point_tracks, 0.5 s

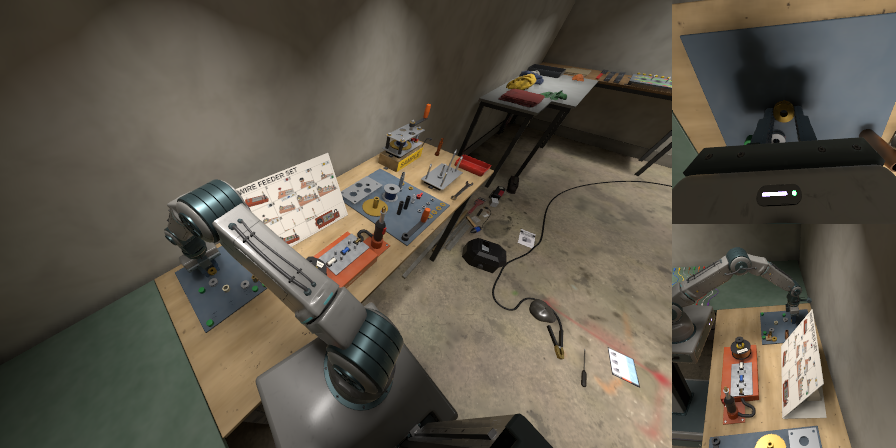R -470 176 847, 0 68 73, 73 -50 47, 29. Base. Camera 765, 0 -68 -73
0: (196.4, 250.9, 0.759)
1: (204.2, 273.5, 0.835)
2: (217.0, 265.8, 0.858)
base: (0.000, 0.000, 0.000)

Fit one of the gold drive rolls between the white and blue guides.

0: (195.2, 248.4, 0.749)
1: (205.0, 270.5, 0.828)
2: (214.4, 264.8, 0.845)
